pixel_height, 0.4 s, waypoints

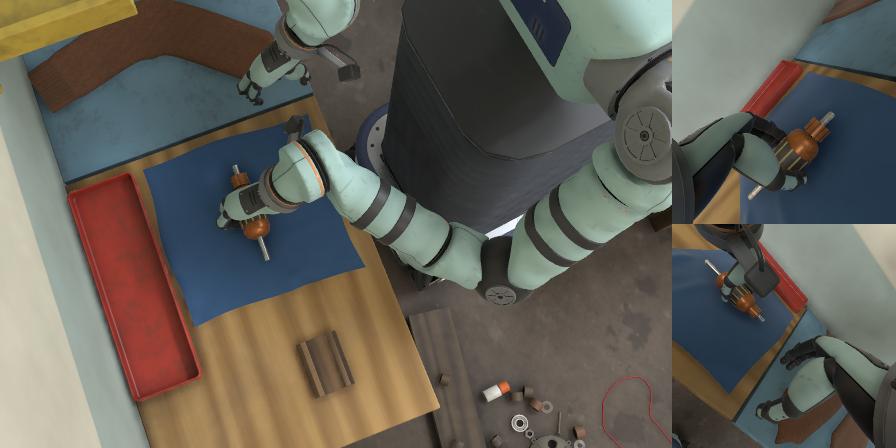R -78 1103 434, 11 99 4, -94 12 -33, 58, tips 13 4 104, 17 75 105, 4 75 105. L -124 1153 263, 0 100 0, 95 0 32, 38, tips 13 -12 105, 18 -62 106, 3 -62 105. Base. Camera 1174, 0 98 21, 100 0 0

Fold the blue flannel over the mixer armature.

R279088071500500500499t500500500i500500500m500500500 L248209045500500500517t500510499i500488500m500488500 B500500500
